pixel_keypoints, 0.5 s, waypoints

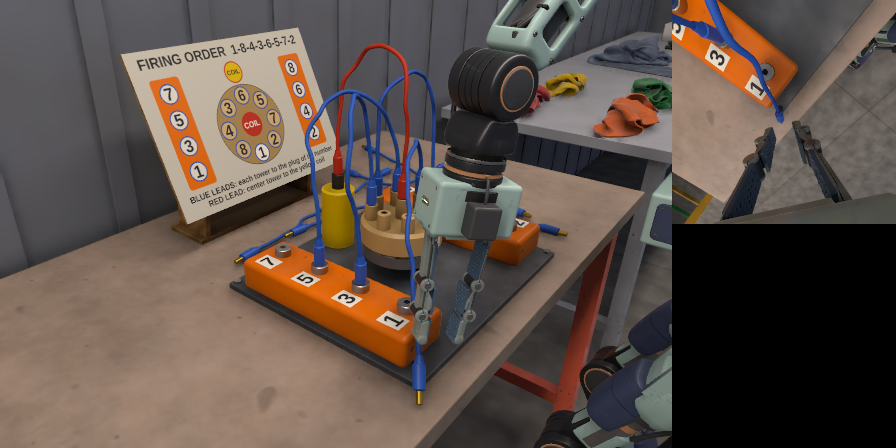R 123 118 665, -13 93 35, 97 4 24, 32. Base. Camera 1311, 0 -89 -45

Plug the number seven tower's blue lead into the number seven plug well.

R606582549565711544605713539 B500500500
